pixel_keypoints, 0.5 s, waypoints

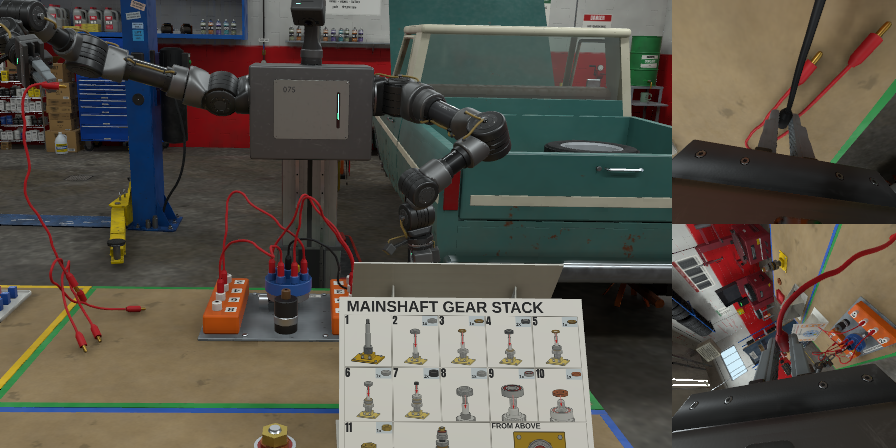R -638 -314 1543, 65 60 -46, -23 74 63, 15. L 235 174 1809, 14 96 26, 1 -26 97, 15. Base. Camera 697, 2 -96 -26

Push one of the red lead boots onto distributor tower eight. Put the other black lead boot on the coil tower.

R191237498209273498209285492 L583533499587596495589600504 B500500500
